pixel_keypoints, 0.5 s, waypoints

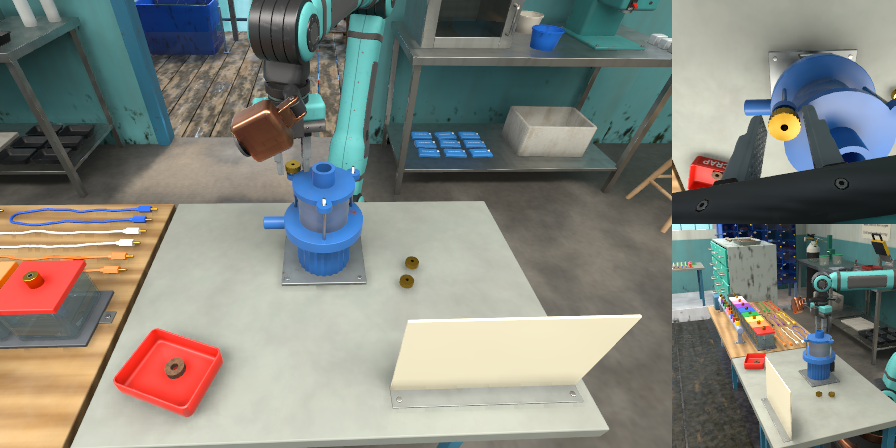R -78 -106 664, -2 74 67, 97 -15 20, 35. Camera 582, 2 -75 -66

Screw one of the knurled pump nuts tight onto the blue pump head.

R452315500447413501466409497
